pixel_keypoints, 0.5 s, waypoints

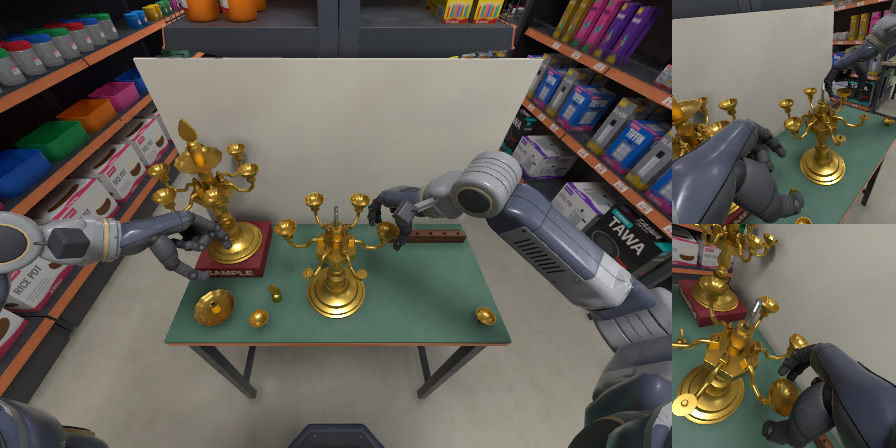R 105 16 560, -11 67 73, -49 -67 55, 59, tips 15 10 125, 24 83 125, 6 84 126, -10 41 66, -22 39 59. L -211 60 465, 52 63 58, -40 78 -48, 32, tips 15 -14 124, 15 -79 125, 6 -43 74, -10 -40 66, -21 -39 59. Base. Head 0 47. Camera 673, 0 -68 -73

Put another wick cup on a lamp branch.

R566435481562526480538484487t500498500i500503500m500502500r500500500l500500500 L315483500368571497388530502t500500500i500500500m500500499r500499499l500500499 B499500500
